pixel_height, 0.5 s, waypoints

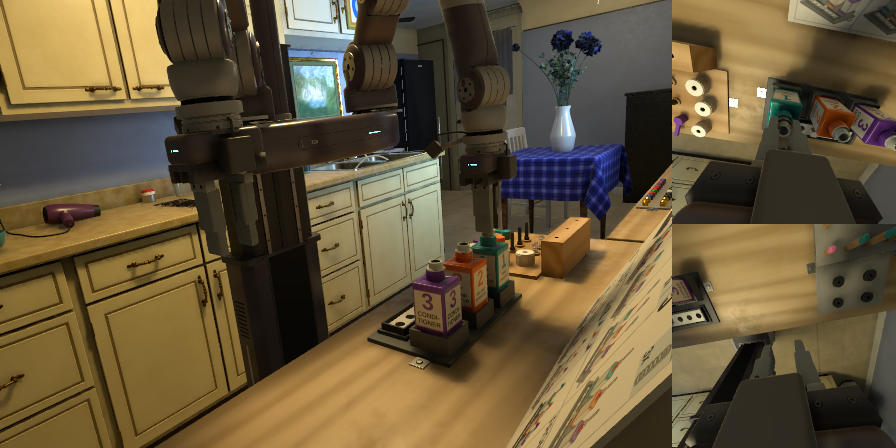R -134 118 485, 0 100 1, -68 1 -74, 30. L 240 199 728, 0 100 0, -67 0 -74, 18. Base. Camera 347, -3 23 97, 99 11 0

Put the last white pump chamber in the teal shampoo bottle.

R232238228 L488228137500500500495 B500500500
